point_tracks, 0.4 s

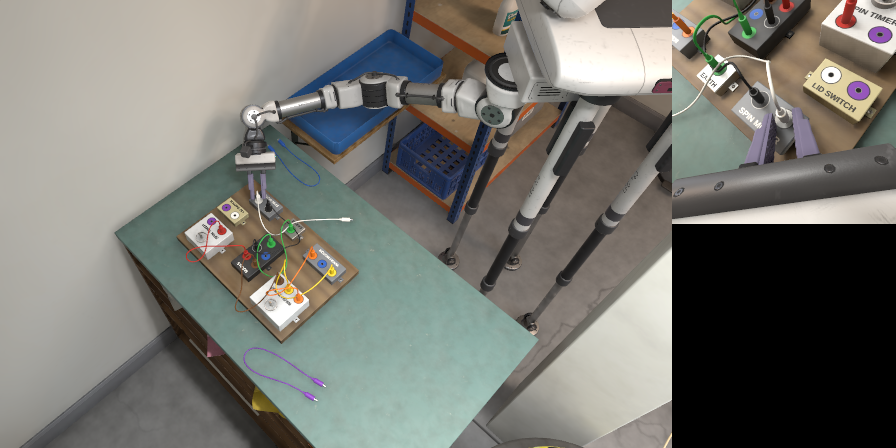R -225 -85 1623, 4 98 22, -100 6 -7, 21. Base. Camera 1385, 2 -54 -84
0: (254.2, 152.3, 1.597)
1: (264.2, 193.5, 1.624)
2: (250.1, 194.2, 1.622)
base: (0.000, 0.000, 0.000)

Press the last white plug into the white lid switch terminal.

0: (252.8, 139.1, 1.568)
1: (263.1, 180.7, 1.604)
2: (248.8, 181.4, 1.601)
